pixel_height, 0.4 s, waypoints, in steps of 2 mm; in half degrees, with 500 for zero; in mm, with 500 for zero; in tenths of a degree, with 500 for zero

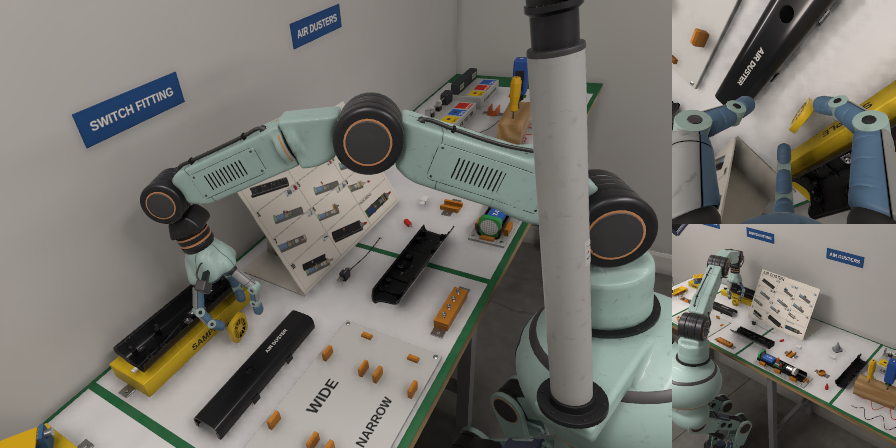R -258 618 676, 26 96 -10, -90 28 34, 70, tips 0 -43 147, 37 22 147, -37 21 147. Base. Camera 1498, -7 55 83, 99 12 0

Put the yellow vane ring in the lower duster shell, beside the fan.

R242321422500500500501t500500500i500500500m500500500
